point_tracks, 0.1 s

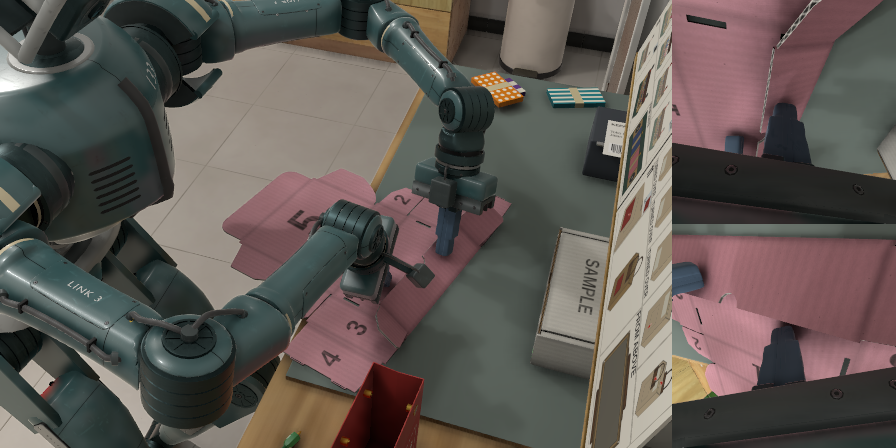R 68 79 1151, 23 35 91, -28 92 -28, 0. L 161 32 1171, -9 91 40, 81 30 -51, 0. Base. Camera 851, 0 -75 -67
0: (365.4, 251.2, 1.042)
1: (383.7, 270.7, 1.154)
2: (380.1, 283.6, 1.148)
10: (456.0, 168.8, 1.123)
11: (449.8, 247.1, 1.166)
12: (438.0, 242.8, 1.176)
base: (0.000, 0.000, 0.000)

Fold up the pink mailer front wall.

0: (367.2, 257.8, 1.051)
1: (385.0, 277.8, 1.162)
2: (381.3, 290.5, 1.157)
10: (454.5, 175.5, 1.133)
11: (446.3, 252.1, 1.178)
12: (434.4, 247.3, 1.188)
